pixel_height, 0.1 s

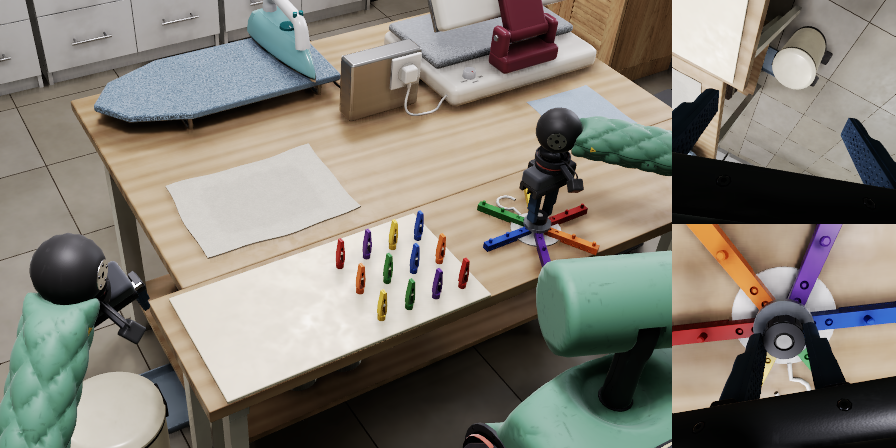R 461 1164 1417, 0 100 0, -81 0 -58, 34. L -298 919 845, 0 91 41, -77 26 -58, 110. Base. Camera 1214, 2 65 76, 100 -3 0

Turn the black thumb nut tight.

R538214042500555500466 L106325295 B500500500
